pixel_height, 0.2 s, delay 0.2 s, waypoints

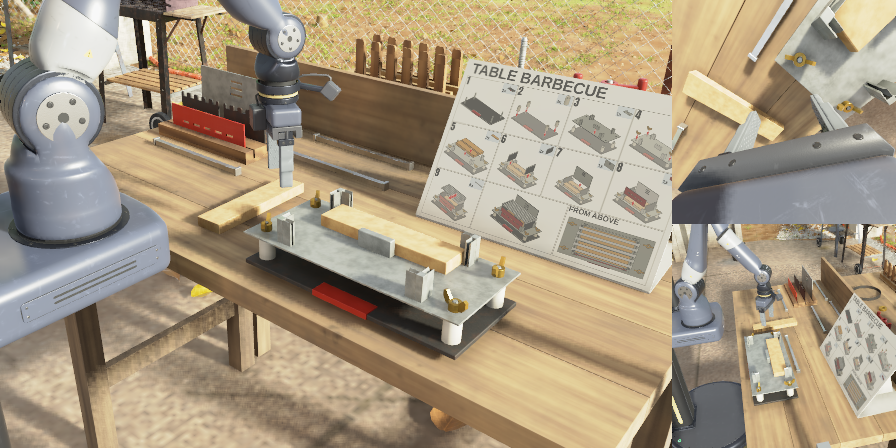R -86 460 1109, 0 100 -1, 30 -1 -95, 75. Base. Camera 582, 1 45 89, 100 -2 0

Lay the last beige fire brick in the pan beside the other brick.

R240174086501440501500 B500501500
